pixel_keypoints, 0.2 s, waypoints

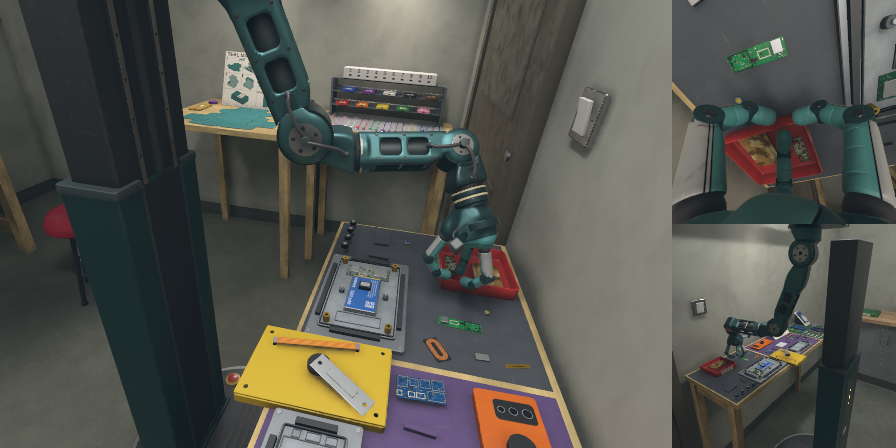R 230 106 705, -6 88 48, -47 -45 76, 22, tips 0 -19 137, 17 10 136, -17 10 137. Base. Camera 1305, 6 -88 -48

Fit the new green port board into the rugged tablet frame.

R632505478625600474610577485t500500500i500500500m500500499 B500500500
